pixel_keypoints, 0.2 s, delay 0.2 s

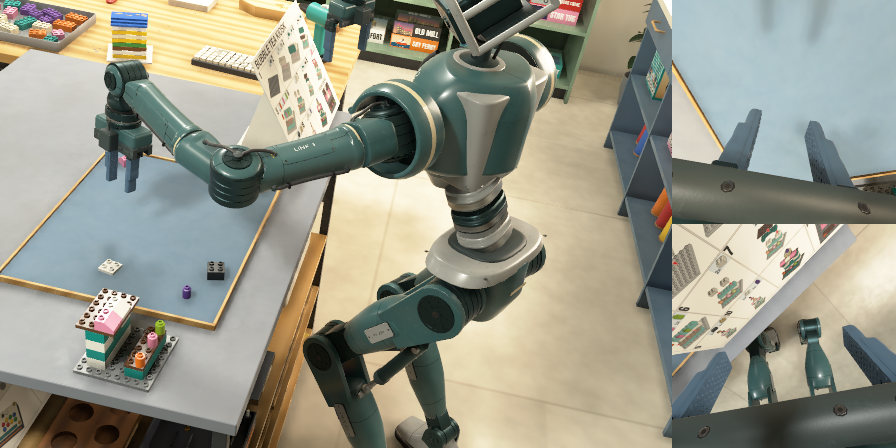R 22 -402 1877, -13 81 57, 66 -35 66, 110. L -414 -85 1557, -18 85 50, 78 43 -46, 44. Base. Camera 979, 13 -81 -57

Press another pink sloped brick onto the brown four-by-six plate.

R516165500 L293326566298416561280396564
